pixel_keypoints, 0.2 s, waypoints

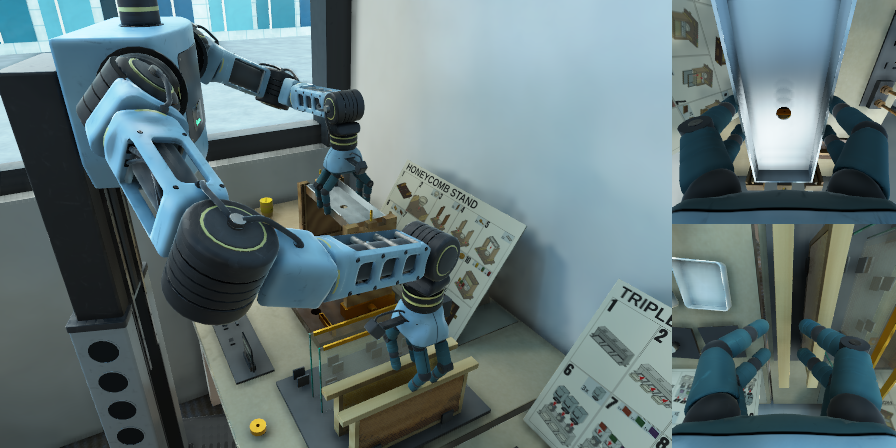R 125 230 743, 0 88 48, -46 -42 78, 30, tips 19 -23 132, 19 24 131, -19 23 131, -19 -24 131. L 17 -53 1084, 0 87 49, -90 22 -39, 84, tips 19 49 131, 19 -50 132, -19 -50 132, -19 50 132. Base. Camera 717, 0 -88 -48

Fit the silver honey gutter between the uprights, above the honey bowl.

R583625500587731497567696503i500501500m500500500 L507395503489473505523462500t500479500i500534498m500534498r500467498 B500500500
